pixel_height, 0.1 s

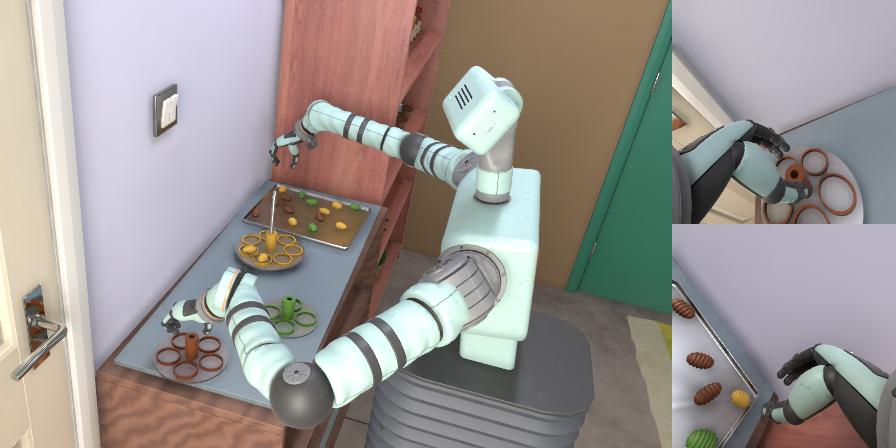R -51 838 1768, 4 99 15, -97 0 24, 35, tips 12 16 105, 17 63 106, 3 63 105. L -183 863 1024, 3 93 36, 100 0 -6, 45, tips 13 -10 104, 18 -68 106, 4 -68 105. Base. Camera 948, 6 50 86, 99 -12 0

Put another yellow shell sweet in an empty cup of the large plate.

R283175071501500500501t500500500 L190327086500500500501t500500500i500499499m500500500 B500500500
